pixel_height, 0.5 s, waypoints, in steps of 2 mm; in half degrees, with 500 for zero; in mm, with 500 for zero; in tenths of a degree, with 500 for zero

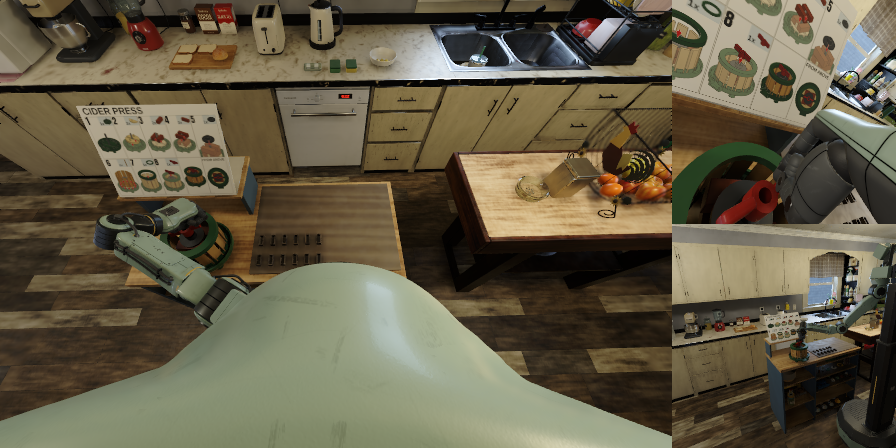R -483 742 431, 2 99 15, 50 -14 86, 0, tips 28 53 97, 23 58 149, 8 52 90, -14 48 80. Base. Camera 1743, 0 87 50, 100 0 0

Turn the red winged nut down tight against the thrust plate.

R181239500500500499500t500500501i500501500m500500500r500500500
